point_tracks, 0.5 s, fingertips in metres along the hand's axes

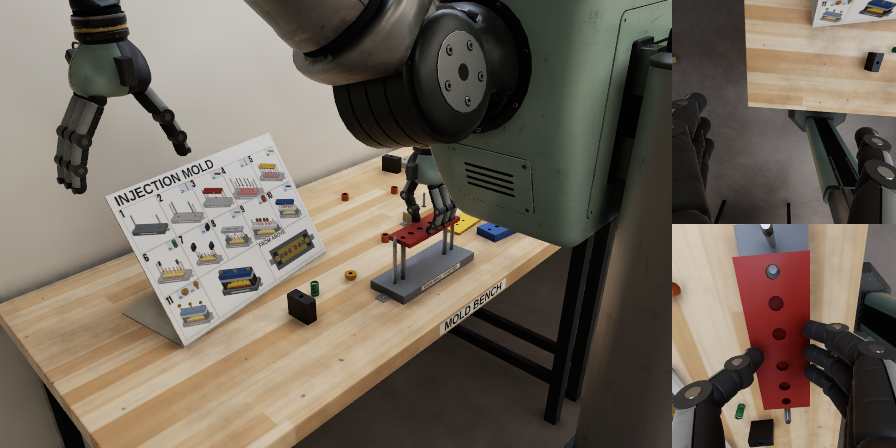R 186 -10 1173, 5 90 43, 69 28 -67, 36, tips 0 -28 145, 23 25 147, 0 26 147, -23 26 147. L -263 -82 727, 4 89 45, 72 -33 60, 126, tips 0 76 145, 23 -74 147, 0 -74 147, -23 -74 147. Base. Camera 655, -4 -89 -45
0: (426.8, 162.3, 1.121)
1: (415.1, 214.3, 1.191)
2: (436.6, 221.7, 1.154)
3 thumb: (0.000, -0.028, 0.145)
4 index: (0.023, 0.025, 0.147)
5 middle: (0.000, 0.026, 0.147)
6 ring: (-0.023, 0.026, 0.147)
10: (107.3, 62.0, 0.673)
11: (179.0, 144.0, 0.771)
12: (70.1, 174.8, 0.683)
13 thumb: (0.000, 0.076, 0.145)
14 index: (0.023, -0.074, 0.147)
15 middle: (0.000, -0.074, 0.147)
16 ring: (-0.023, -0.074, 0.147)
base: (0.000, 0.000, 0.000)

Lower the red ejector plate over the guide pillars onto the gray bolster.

0: (427.6, 165.6, 1.124)
1: (418.1, 218.1, 1.190)
2: (434.0, 223.7, 1.162)
3 thumb: (0.000, -0.003, 0.135)
4 index: (0.023, 0.011, 0.143)
5 middle: (0.000, 0.012, 0.143)
6 ring: (-0.023, 0.011, 0.143)
10: (107.4, 62.0, 0.673)
11: (179.1, 144.0, 0.771)
12: (70.2, 174.8, 0.683)
